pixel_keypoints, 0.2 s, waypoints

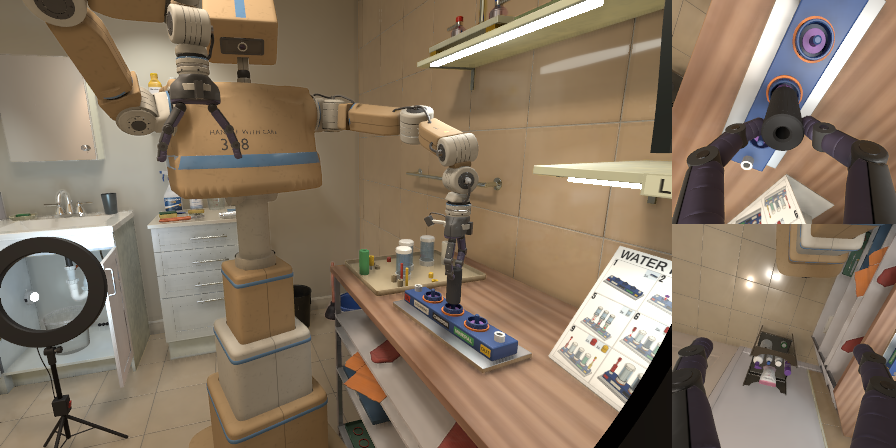R -273 -143 734, 2 98 22, 86 -13 50, 126, tips 0 -74 146, 0 74 147. L 304 122 924, 2 98 22, 61 -18 77, 28, tips 0 22 145, 0 -23 146. Base. Camera 1286, -2 -98 -22

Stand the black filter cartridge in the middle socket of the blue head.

R358300500 L618509504618573498613579510t500470485i500545474 B500500500
